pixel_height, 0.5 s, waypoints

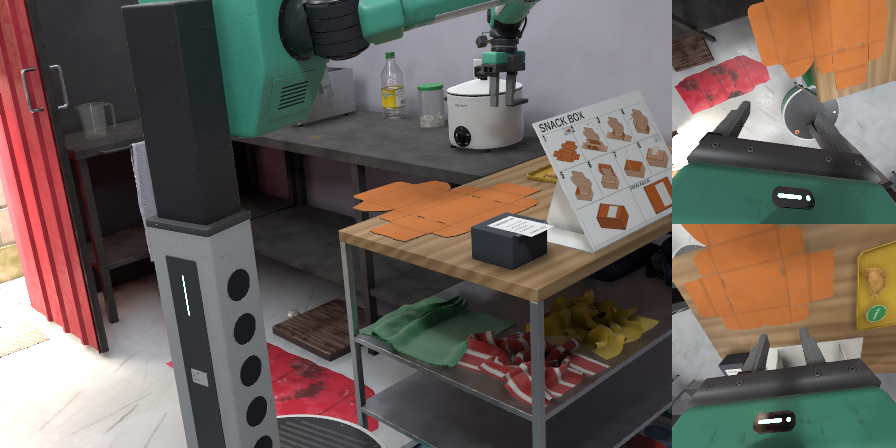R 381 364 1944, -8 99 -6, 79 10 61, 46. L -62 313 2046, 17 99 -2, 23 -6 -97, 96. Base. Camera 629, -3 32 95, 100 10 0

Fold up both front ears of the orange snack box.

R522165094500500500500 L373129227504562484500 B500500500
